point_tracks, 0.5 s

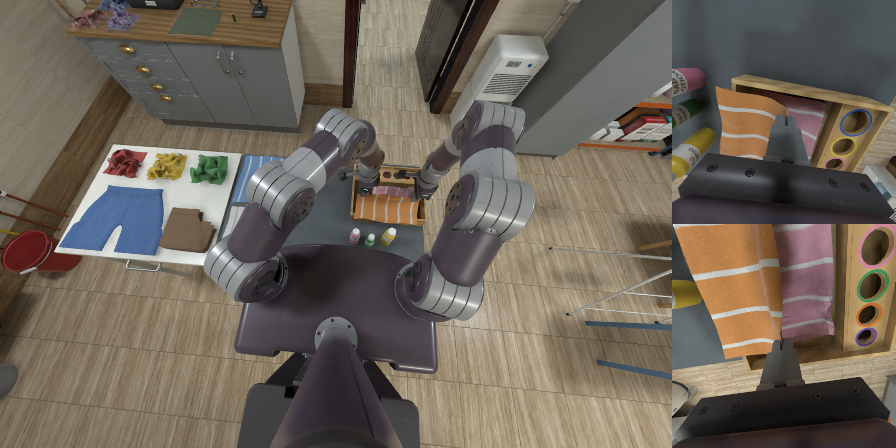R 313 -102 889, 0 37 93, 8 -93 37, 2. L 109 -125 897, 0 36 93, 9 -93 36, 2. Base. Camera 1713, 0 -36 -93
0: (425.0, 180.7, 0.778)
1: (413.9, 199.7, 0.885)
2: (413.6, 194.7, 0.894)
10: (366.3, 175.0, 0.785)
11: (362.4, 189.4, 0.901)
12: (362.1, 194.3, 0.893)
base: (0.000, 0.000, 0.000)

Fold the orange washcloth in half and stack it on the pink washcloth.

0: (422.1, 178.0, 0.810)
1: (411.7, 196.3, 0.918)
2: (411.5, 192.0, 0.925)
10: (365.4, 172.6, 0.818)
11: (361.8, 186.8, 0.934)
12: (361.6, 191.2, 0.926)
